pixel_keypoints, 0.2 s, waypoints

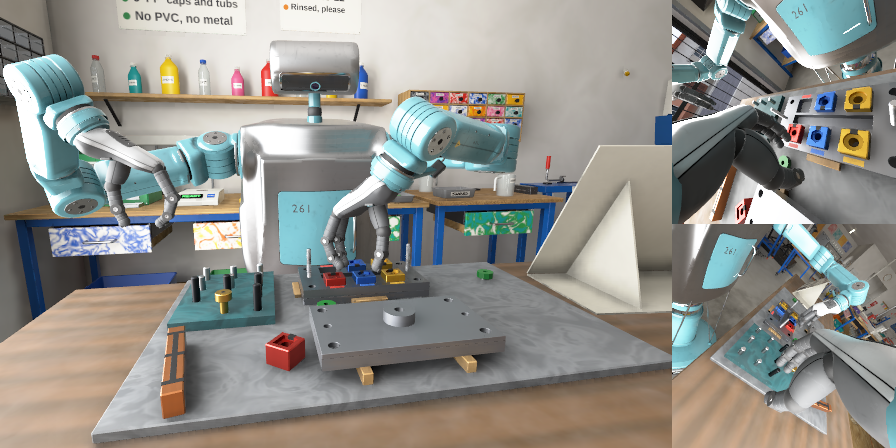R -303 -9 567, 0 98 19, 100 -2 9, 41, tips 15 19 124, 24 75 125, 6 75 125. L 36 60 574, 2 99 10, 88 3 -48, 45, tips 15 -17 124, 24 -77 126, 7 -77 125. Base. Camera 1136, 0 -98 -19

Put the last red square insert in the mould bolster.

R299373500t500499500i500500500m500500500 L500448387523572426478574363t500500500i500499500m500500500 B500500500
